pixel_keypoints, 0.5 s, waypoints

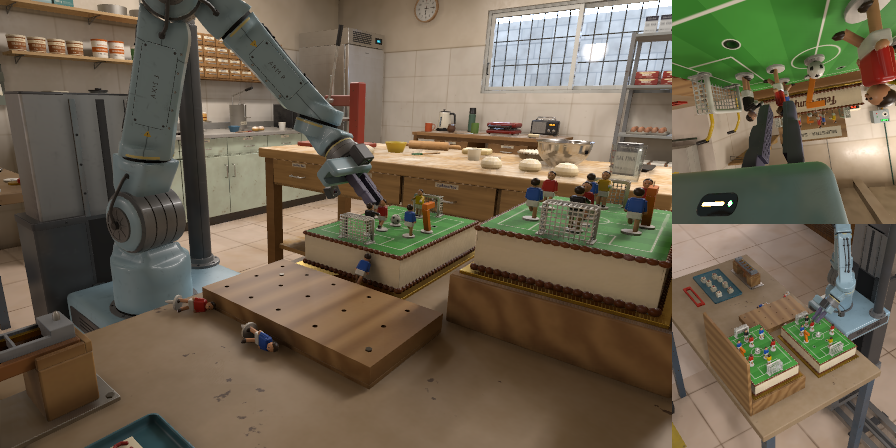R 71 -47 788, 54 79 -28, 66 -19 72, 13. Base. Camera 286, 1 -96 -27

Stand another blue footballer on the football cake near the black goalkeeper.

R505351429517441428534438417 B500500500
